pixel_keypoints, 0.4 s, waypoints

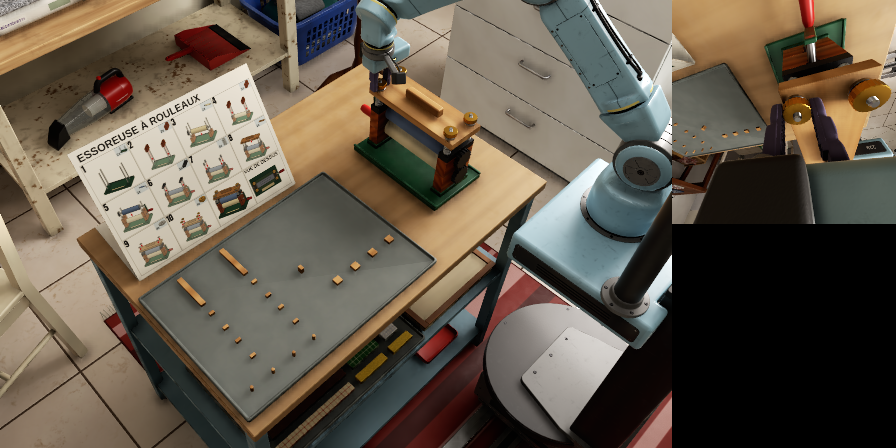R 89 -310 1481, 0 62 78, 78 -48 39, 26. Base. Camera 1168, 0 -62 -78

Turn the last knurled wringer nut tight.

R540219505534285512542287498 B500500500
